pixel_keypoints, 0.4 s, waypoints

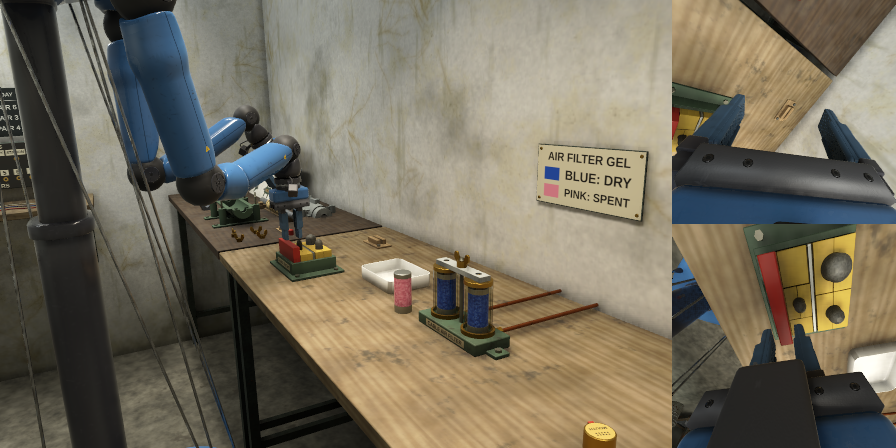R -117 26 1393, 6 97 24, 91 -15 38, 27. L -150 -139 1613, 48 74 47, 51 -67 53, 94. Base. Camera 451, -5 -97 -23

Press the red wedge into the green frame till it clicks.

R460438458453510467486497466 L429384500 B500500500
